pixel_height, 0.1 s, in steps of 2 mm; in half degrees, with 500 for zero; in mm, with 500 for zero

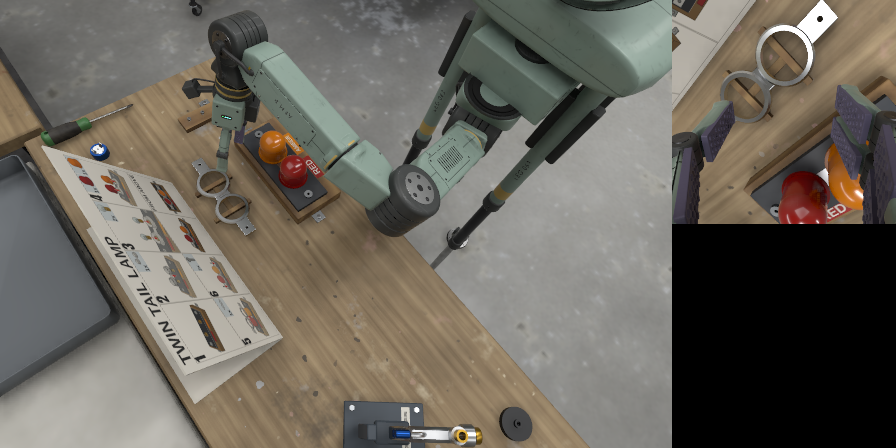R -133 731 491, -15 97 -19, 11 21 97, 76. Camera 1714, 10 90 42, 99 -11 0

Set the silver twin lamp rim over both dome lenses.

R221162484505540487500
